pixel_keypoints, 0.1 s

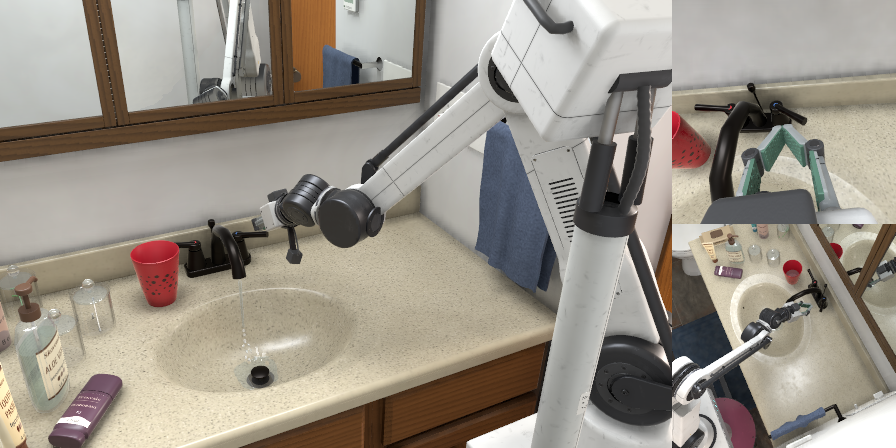R -163 1 1375, -45 18 88, 84 -25 48, 0. Camera 774, 0 -89 -46

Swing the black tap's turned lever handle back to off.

R446496507
